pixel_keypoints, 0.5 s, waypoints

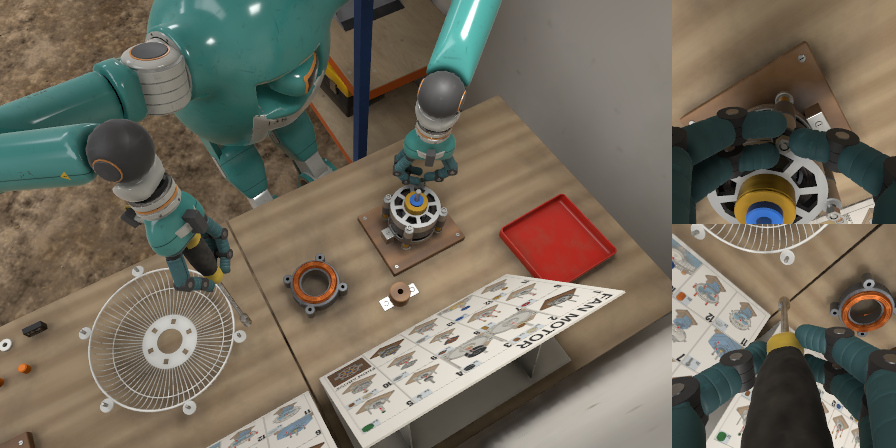R -182 73 725, 26 66 70, 28 -75 60, 15, tips 0 -17 145, 12 15 146, -12 16 146. L 168 -88 974, 2 48 88, 100 7 -6, 3, tips 0 12 130, 12 -7 130, -12 -10 131. Base. Camera 930, -3 -47 -88

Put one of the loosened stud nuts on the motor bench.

R336491500373581506379564494t500521490i500484493m500483493 L593372494588428495580430493t500497499i500500499m500503499 B500500500
